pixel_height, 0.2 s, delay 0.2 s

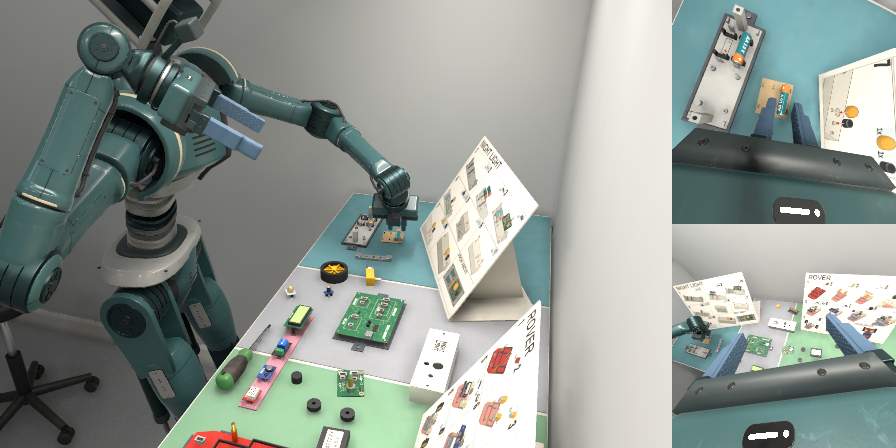R -115 246 765, 83 55 6, 9 -2 -100, 110. L 151 683 1356, 12 81 57, 98 -1 -19, 23. Base. Camera 732, 0 45 89, 100 1 0

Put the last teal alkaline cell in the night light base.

R252134486 L397228026501502500500
